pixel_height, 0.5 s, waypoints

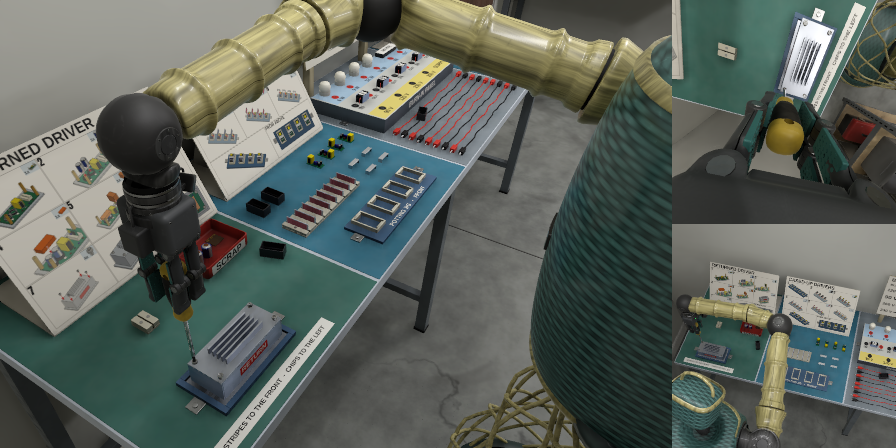R -202 512 498, 0 100 -1, 86 -1 -51, 31. Base. Camera 726, 2 62 78, 100 -3 0

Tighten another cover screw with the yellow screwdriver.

R173279227500500500495 B500500500
